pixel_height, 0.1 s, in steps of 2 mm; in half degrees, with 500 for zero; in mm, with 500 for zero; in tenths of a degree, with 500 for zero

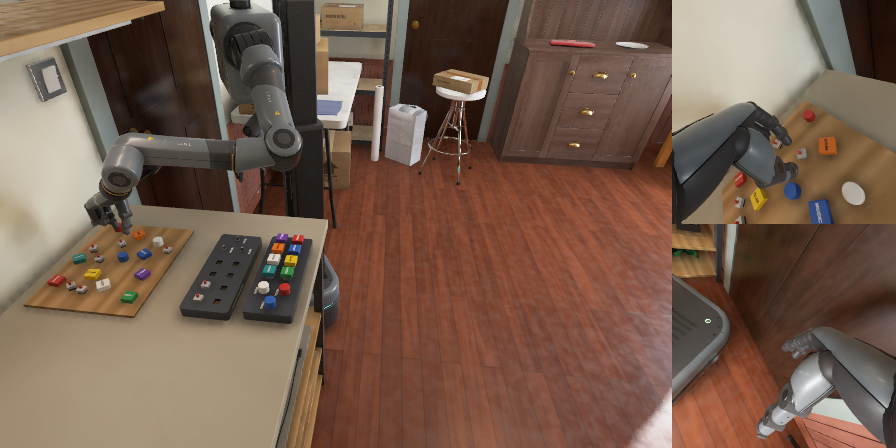R -395 900 1676, 23 97 8, -90 25 -35, 96, tips 17 -13 122, 29 106 123, 6 107 125, -18 107 121. L -546 590 812, 0 100 0, 94 0 -35, 14, tips 17 -25 124, 25 -68 125, 6 -44 75, -13 -40 67. Base. Camera 1468, 0 58 82, 100 -1 0

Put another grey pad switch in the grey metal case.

R251173284 L115229431500504500501t500500500i500500500m500500500r500500500 B500500500
